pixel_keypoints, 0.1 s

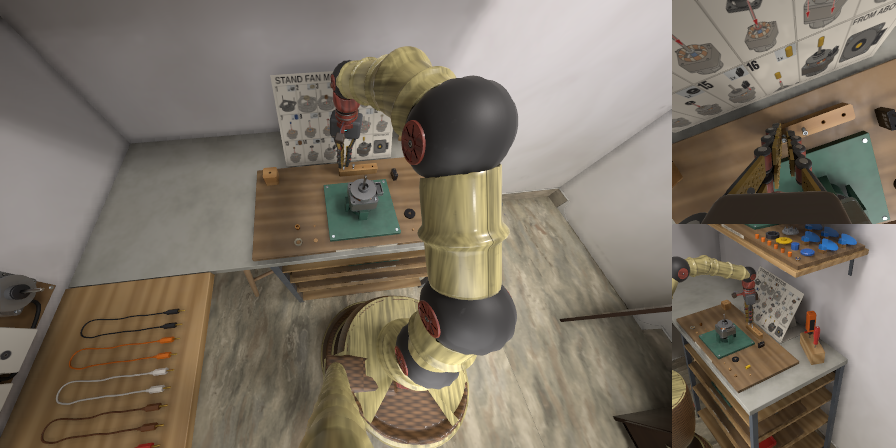R 30 -225 801, 0 48 88, 98 18 -9, 7. Camera 677, 0 -47 -88

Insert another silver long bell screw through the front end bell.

R509361495506403495510404496
